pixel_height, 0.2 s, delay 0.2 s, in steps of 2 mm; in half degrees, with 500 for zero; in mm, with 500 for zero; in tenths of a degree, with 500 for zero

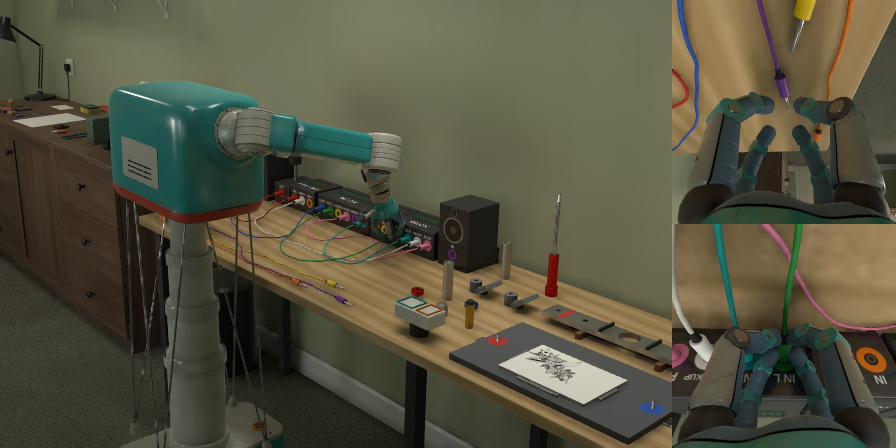R 161 813 2380, 24 95 20, 3 -22 98, 12, tips 0 -11 121, 12 0 122, 0 15 123, -14 0 124. L -423 791 2594, -18 95 24, -17 22 -96, 28, tips 0 21 123, 21 0 123, 0 -21 123, -21 0 123. Base. Camera 1611, 0 31 95, 100 0 0

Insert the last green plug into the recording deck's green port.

R393234399503500496488t500510494i481501488m499477485r524501485 L200205410500500500501t500500500i500500500m500500500r500500500 B500500500
